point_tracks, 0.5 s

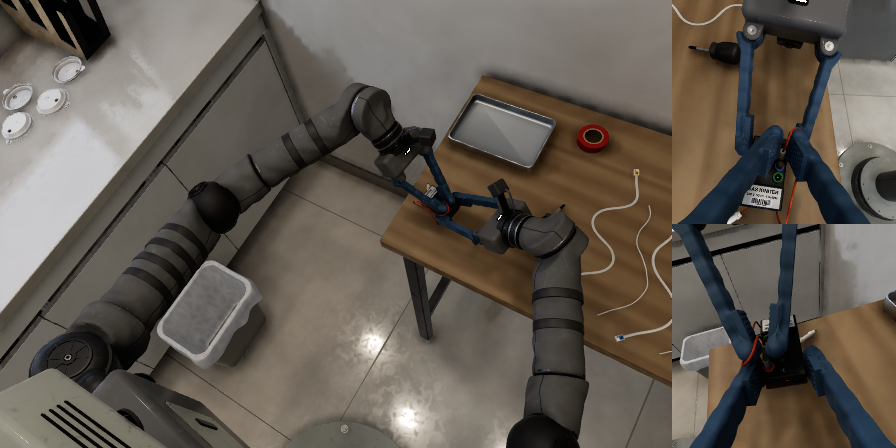R 235 -30 1133, -53 -24 81, 66 -72 22, 39. L 213 -42 1106, 65 68 35, -64 73 -24, 4. Camera 1092, -19 -45 -87
0: (496.0, 222.3, 1.036)
1: (441.9, 218.7, 1.127)
2: (459.6, 198.0, 1.140)
10: (406.2, 158.4, 1.065)
11: (439.0, 206.4, 1.103)
12: (446.2, 197.7, 1.109)

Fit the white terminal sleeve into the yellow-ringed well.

0: (496.4, 221.4, 1.032)
1: (447.6, 210.5, 1.126)
2: (453.8, 203.3, 1.131)
10: (407.0, 165.4, 1.082)
11: (439.7, 211.7, 1.121)
12: (445.6, 204.5, 1.126)
